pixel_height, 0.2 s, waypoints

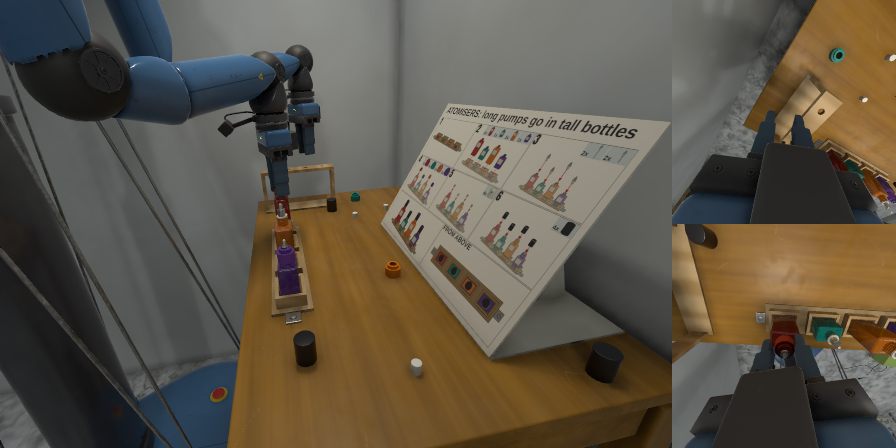R -132 197 665, 0 100 0, 42 0 -91, 32. L -92 163 917, 0 100 0, 55 0 -84, 26. Base. Camera 315, -2 40 92, 100 5 0

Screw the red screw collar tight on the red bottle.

R279187118500500500488 L306148152 B500500500
